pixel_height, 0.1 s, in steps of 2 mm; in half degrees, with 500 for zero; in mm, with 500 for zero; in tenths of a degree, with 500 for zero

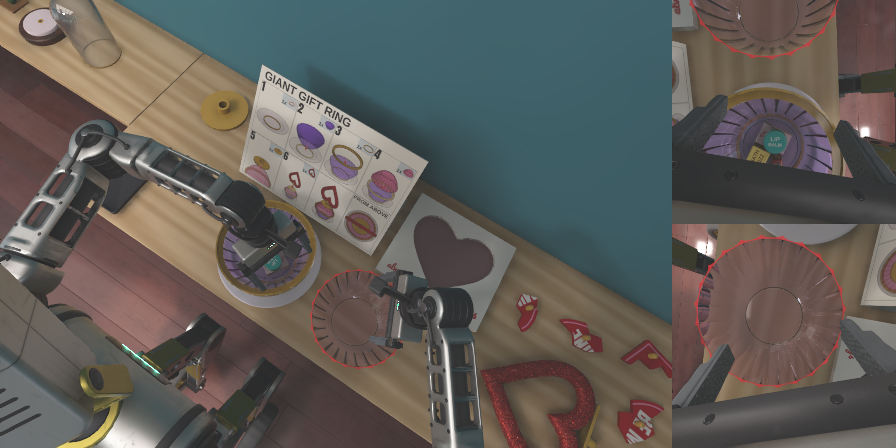R 140 777 116, -32 94 13, 18 -8 98, 110. L -57 774 201, 29 93 -25, -75 6 -66, 110. Base. Camera 1741, 6 93 35, 100 -6 0

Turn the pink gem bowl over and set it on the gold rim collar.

R397325482499520510500 L302272483489478495500
